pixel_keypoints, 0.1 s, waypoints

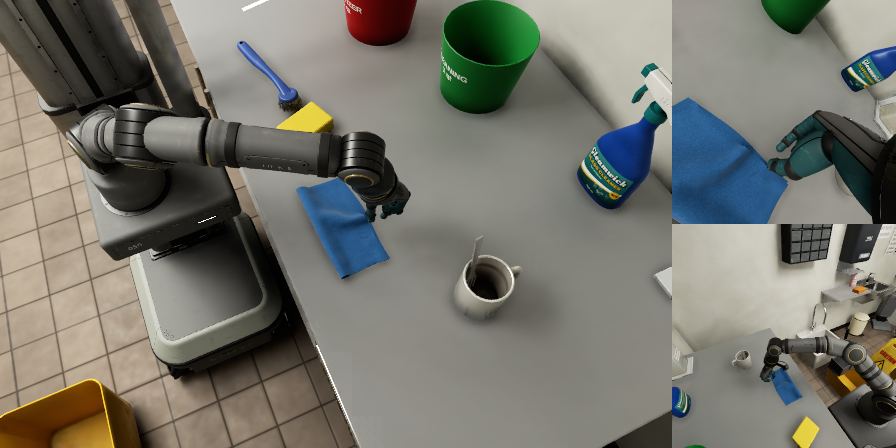R 76 -15 905, -25 57 78, 88 -21 43, 6, tips 12 26 105, 13 52 105, 5 37 62. Camera 842, -2 -48 -88

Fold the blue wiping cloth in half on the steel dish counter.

R565421500534488498548483501t500500500i499500500m500500500
